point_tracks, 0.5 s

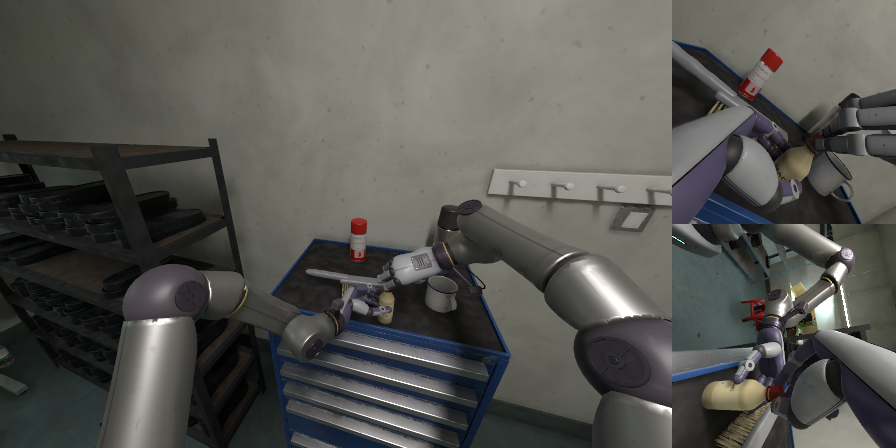R 142 164 605, -32 49 81, -92 2 -38, 5, tips 14 33 136, 23 62 137, 5 47 127, -11 28 71. L 134 222 636, 97 15 18, 11 41 -91, 35, tips 17 -25 136, 25 -77 138, 6 -76 138, -14 -74 134. Camera 1480, 0 -92 -40
0: (414.9, 268.9, 0.508)
1: (391.6, 283.0, 0.610)
2: (383.8, 284.1, 0.600)
3: (0.014, 0.033, 0.136)
4: (0.023, 0.062, 0.137)
5: (0.005, 0.047, 0.127)
6: (-0.011, 0.028, 0.071)
10: (341.2, 297.5, 0.614)
11: (385.1, 308.4, 0.611)
12: (379.4, 294.4, 0.661)
13: (0.017, -0.025, 0.136)
14: (0.025, -0.077, 0.138)
15: (0.006, -0.076, 0.138)
16: (-0.014, -0.074, 0.134)

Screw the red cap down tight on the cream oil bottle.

0: (412.7, 276.3, 0.522)
1: (389.6, 289.8, 0.621)
2: (383.6, 290.8, 0.613)
3: (0.020, 0.064, 0.124)
4: (0.020, 0.033, 0.122)
5: (0.005, 0.056, 0.133)
10: (341.3, 298.2, 0.615)
11: (384.4, 307.4, 0.618)
12: (380.2, 297.1, 0.654)
13: (0.018, -0.057, 0.126)
14: (0.024, -0.057, 0.132)
15: (0.005, -0.066, 0.135)
16: (-0.014, -0.069, 0.132)
